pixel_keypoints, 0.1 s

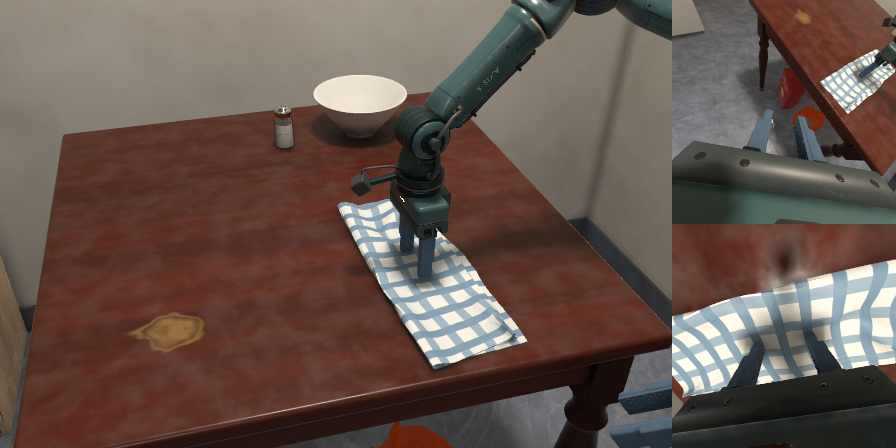R 122 49 1071, 2 84 55, -30 -52 80, 59. L 262 172 620, -63 36 69, 46 -54 70, 32. Camera 664, -1 -83 -56

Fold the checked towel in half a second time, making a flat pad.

R581449502 L897750500
